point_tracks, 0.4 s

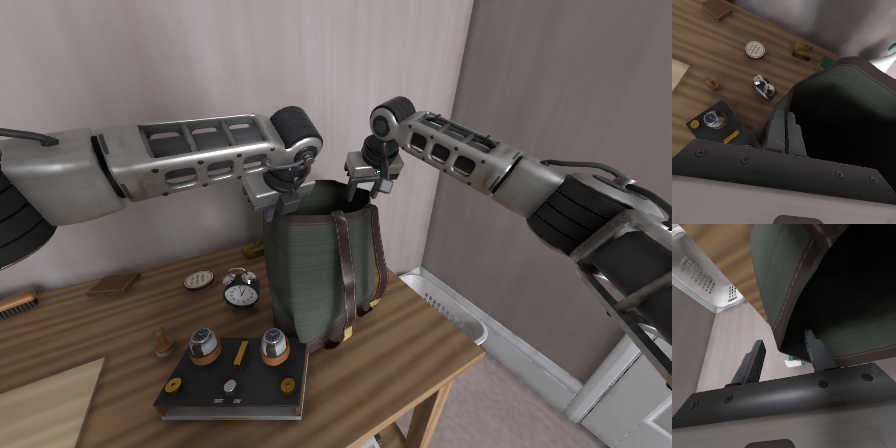R 63 -72 585, -16 51 84, -95 14 -27, 54. L -134 -20 491, -37 47 80, 78 -31 54, 2. Base. Head -12 27. Camera 1333, 0 -89 -45
0: (375.8, 157.1, 0.484)
1: (374.5, 192.0, 0.595)
2: (346.6, 195.1, 0.575)
10: (281.3, 177.2, 0.394)
11: (275.0, 211.8, 0.496)
12: (265.1, 214.8, 0.485)
base: (0.000, 0.000, 0.000)
head: (-0.209, 0.470)

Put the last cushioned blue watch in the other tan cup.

10: (281.3, 177.1, 0.394)
11: (287.4, 207.9, 0.512)
12: (251.2, 219.0, 0.469)
head: (-0.212, 0.470)
